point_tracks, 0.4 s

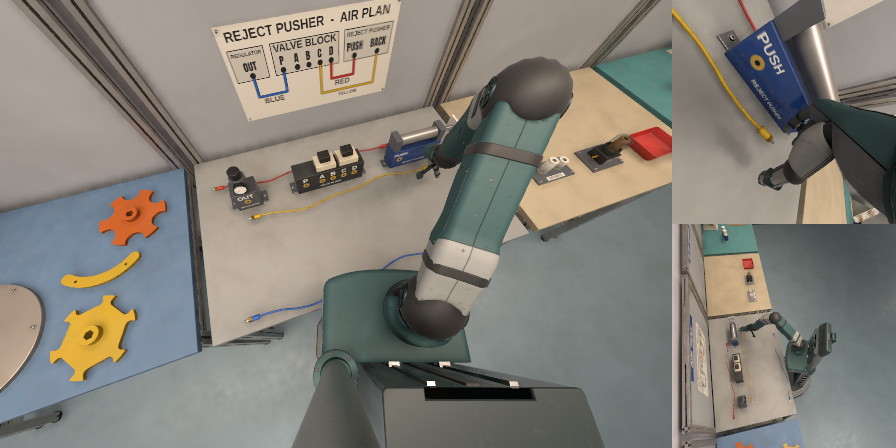R 371 -222 907, 41 34 85, -16 -89 43, 48, tips 15 3 124, 16 90 125, 6 44 75. Base. Head 0 64. Camera 1628, 0 -44 -90
0: (430.0, 145.5, 0.805)
1: (435.2, 172.0, 0.892)
2: (429.1, 158.0, 0.921)
3: (0.015, 0.003, 0.124)
4: (0.016, 0.090, 0.125)
5: (0.006, 0.044, 0.075)
base: (0.000, 0.000, 0.000)
head: (0.003, 1.117)

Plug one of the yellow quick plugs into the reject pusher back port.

0: (424.3, 150.5, 0.830)
1: (429.7, 175.7, 0.918)
2: (423.8, 162.0, 0.947)
5: (0.006, 0.043, 0.075)
